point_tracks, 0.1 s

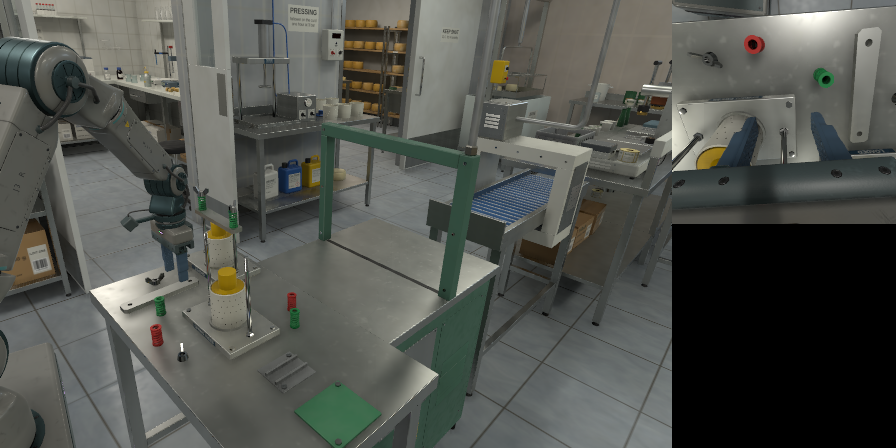R -376 110 1016, -4 92 39, -72 -30 62, 56. Base. Camera 663, 4 -92 -40
0: (169.7, 223.0, 0.968)
1: (183.4, 275.9, 0.992)
2: (167.4, 264.0, 1.039)
base: (0.000, 0.000, 0.000)

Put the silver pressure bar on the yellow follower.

0: (158.3, 225.8, 1.015)
1: (171.9, 276.2, 1.039)
2: (156.6, 265.0, 1.085)
